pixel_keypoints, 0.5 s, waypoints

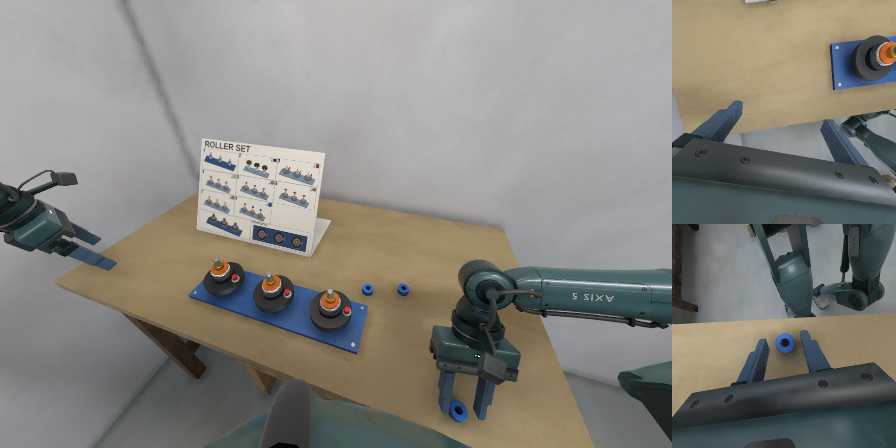R 205 295 365, -8 99 14, -99 -10 11, 44. L -512 58 483, 21 58 79, 78 38 -49, 110. Base. Camera 489, 0 -79 -61

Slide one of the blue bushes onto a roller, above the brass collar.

R633672526 L192488500 B500500500
